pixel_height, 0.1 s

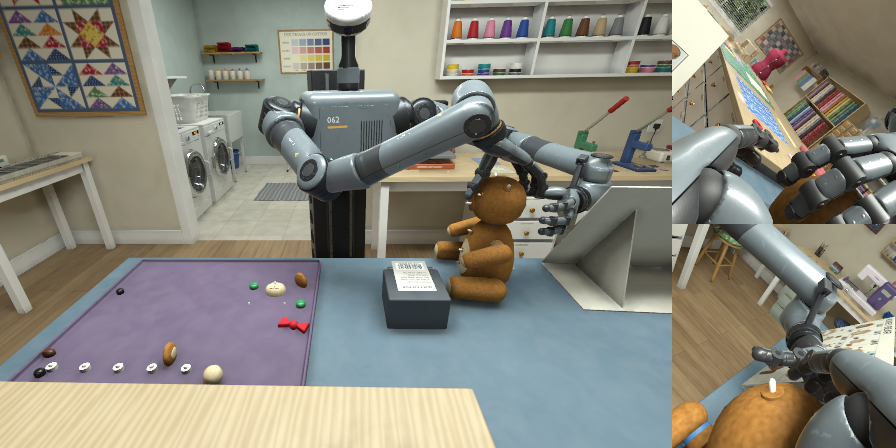R 358 246 683, 2 100 0, 98 -2 17, 96, tips 17 -27 116, 30 119 115, 6 120 117, -19 120 113. L 417 262 677, -100 0 10, 10 0 100, 96, tips 17 31 112, 31 -123 113, 6 -124 114, -20 -124 110. Base. Camera 469, -1 42 91, 100 2 0

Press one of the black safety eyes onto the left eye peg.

R499190229t500500500i500500500m500500501r500500500 L525201207t500499500i500501500m500500499r500500500 B500500500
